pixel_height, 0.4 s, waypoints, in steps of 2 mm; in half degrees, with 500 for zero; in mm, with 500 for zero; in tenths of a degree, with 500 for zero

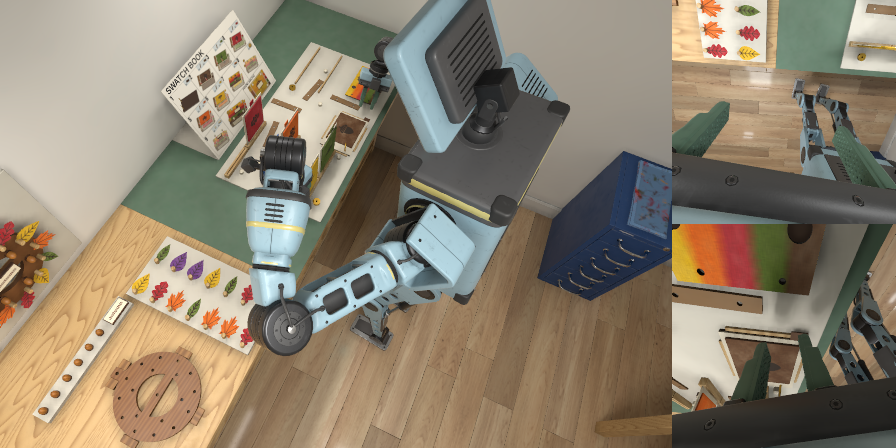R 189 1259 1139, -22 91 -37, 97 17 -14, 31. L -51 891 486, 0 100 0, 55 0 83, 110. Base. Camera 2120, 5 89 45, 100 -6 0

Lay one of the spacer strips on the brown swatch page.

R358099431543435518500 L289209614 B500500500
